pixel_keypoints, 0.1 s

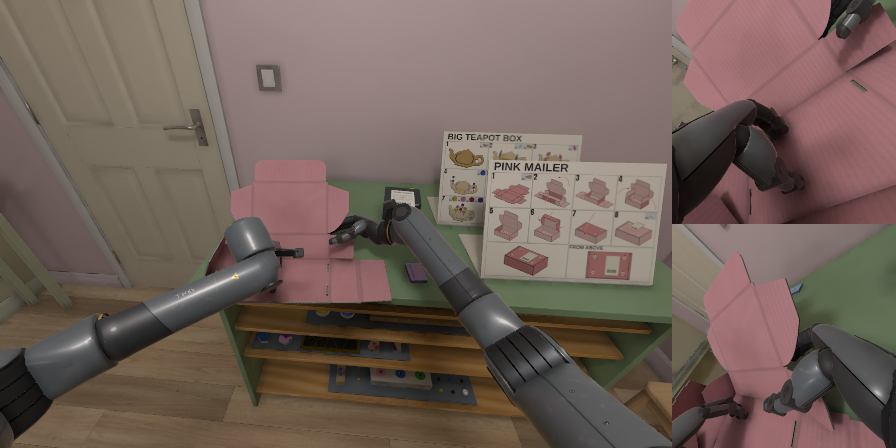R -8 29 764, -94 33 1, -12 -36 92, 68, tips 17 7 125, 28 91 126, 6 94 125, -17 94 121. L -158 130 703, -2 83 56, 11 56 -82, 65, tips 17 -6 124, 27 -87 125, 6 -87 125, -16 -88 121. Base. Camera 1323, 0 -83 -56

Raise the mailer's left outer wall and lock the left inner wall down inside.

R538498467498534467494508479t500491499i500504499m500501500r500500500 L434530530437606512439569523t501500500i501488499m500503500r500500501 B500500500
